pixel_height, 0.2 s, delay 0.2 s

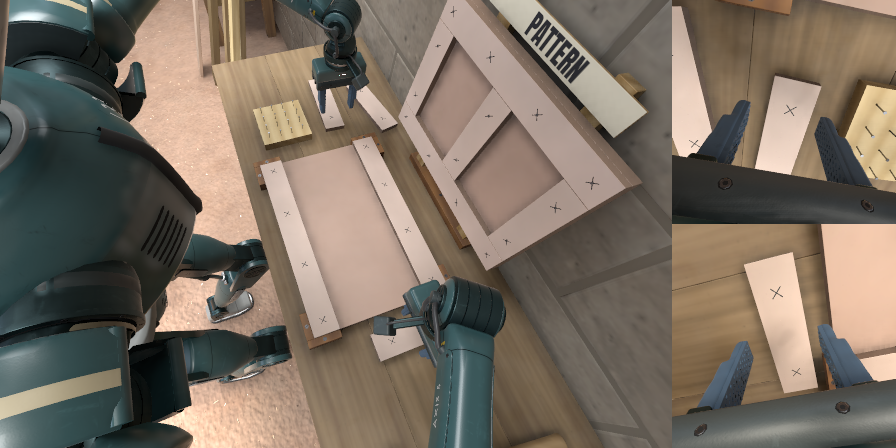R 169 573 73, 0 100 1, -34 -1 94, 61. L 30 586 607, 0 100 0, -96 0 -29, 61. Base. Camera 646, 4 90 43, 100 -5 0

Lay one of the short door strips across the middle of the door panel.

R416330073 L332103065500500500500 B500500500
